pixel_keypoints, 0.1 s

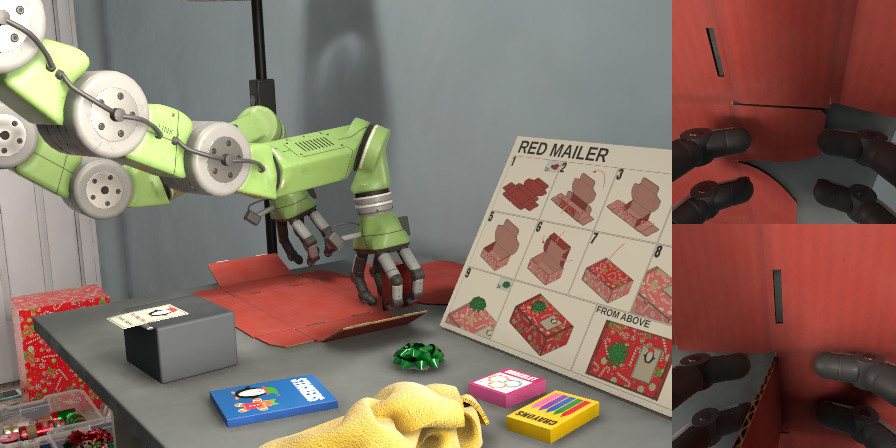R 87 129 1442, 17 98 9, -46 1 89, 38, tips 19 -28 131, 18 26 129, -18 28 131, -18 -28 131. L -37 66 1666, 38 90 20, -43 -2 90, 39, tips 18 27 131, 18 -28 131, -18 -28 131, -18 28 130. Base. Camera 1169, -5 -98 -19

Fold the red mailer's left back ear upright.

R539522501566636494541632505t500499500i500517509m500503501r500500500 L454464501472553502486556499t500500500i500499500m500500500r500500500 B500500500
